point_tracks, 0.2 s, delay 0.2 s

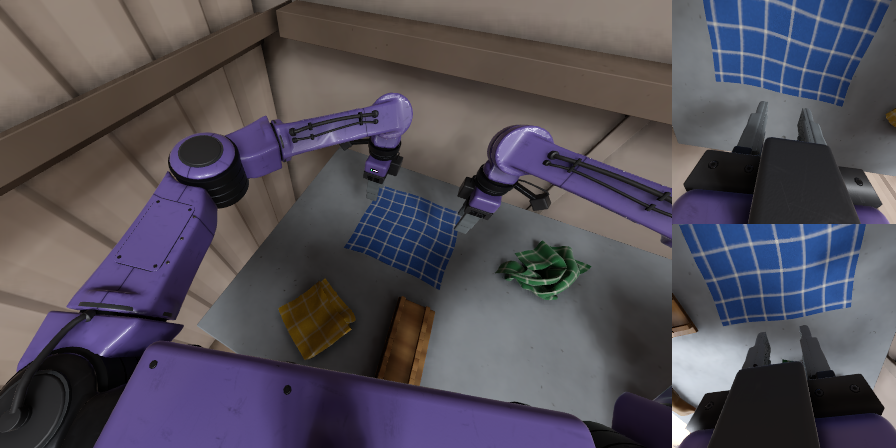R 311 -10 581, 0 56 83, 44 -74 51, 41. L 105 -93 637, 0 56 83, -44 75 -50, 41. Base. Head 9 56. Camera 600, 0 -56 -83
0: (489.1, 184.7, 0.482)
1: (460.7, 228.4, 0.566)
2: (464.9, 210.1, 0.596)
10: (381.7, 151.8, 0.538)
11: (370.3, 195.9, 0.622)
12: (378.5, 180.5, 0.653)
base: (0.000, 0.000, 0.000)
head: (0.151, 0.978)

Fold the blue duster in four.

0: (486.2, 189.9, 0.492)
1: (458.7, 232.0, 0.576)
2: (463.0, 213.8, 0.607)
10: (381.2, 156.8, 0.548)
11: (370.1, 199.4, 0.633)
12: (378.1, 184.1, 0.663)
head: (0.151, 0.976)
